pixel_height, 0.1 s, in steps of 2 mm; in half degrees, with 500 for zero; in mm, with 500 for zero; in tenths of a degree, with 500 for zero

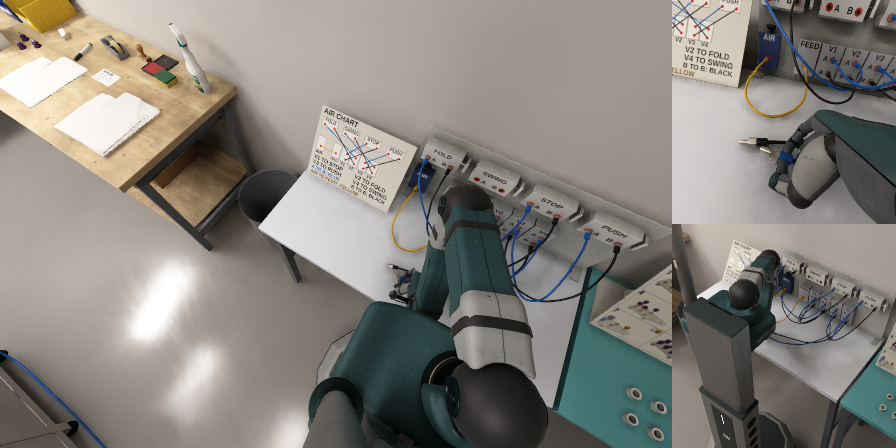R 224 981 268, -38 85 36, 69 0 72, 1, tips 18 36 105, 18 59 106, 7 45 63. Base. Camera 1846, 0 90 44, 100 0 0

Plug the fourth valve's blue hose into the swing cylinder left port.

R404273451497506503499t501512493i502489495m500500500 B500500500
